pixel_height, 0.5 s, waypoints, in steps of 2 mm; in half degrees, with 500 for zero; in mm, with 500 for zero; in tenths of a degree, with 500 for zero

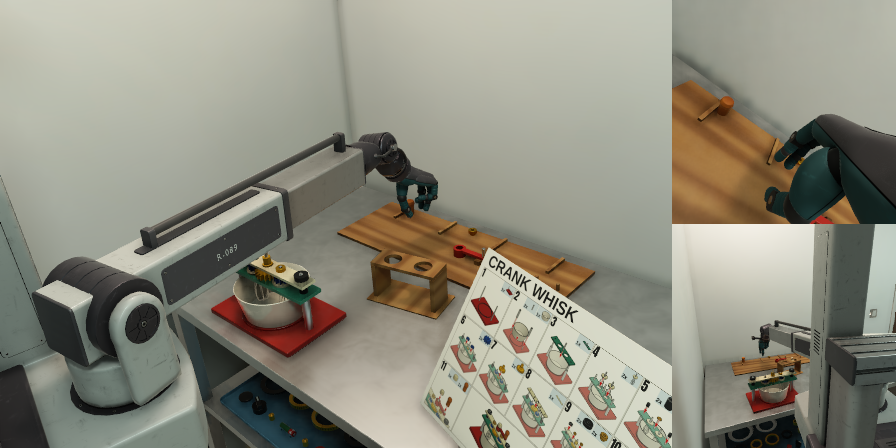R 109 738 1429, 2 100 2, 79 -3 62, 31, tips 15 25 122, 24 71 123, 7 70 122, -9 32 78, -18 32 70. Base. Camera 1701, -5 47 88, 99 11 0

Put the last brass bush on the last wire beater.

R471213461500511499501t500500500i500500500m500500500r500499499l500500501 B500500500
